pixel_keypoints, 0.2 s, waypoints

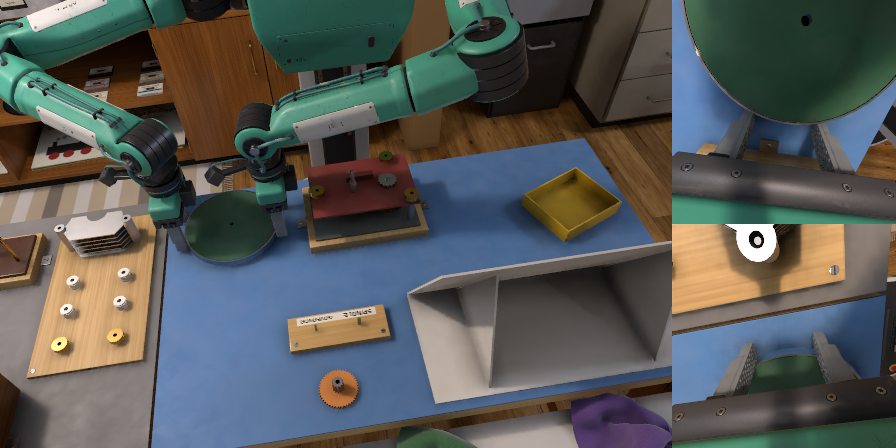R -290 12 1030, 5 65 76, -12 -75 65, 61. L -106 -14 1036, 9 65 75, -13 -74 66, 61. Base. Camera 784, -7 -65 -76

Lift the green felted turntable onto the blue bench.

R331443505349532506351487502 L430422503439470500442513504 B500500500
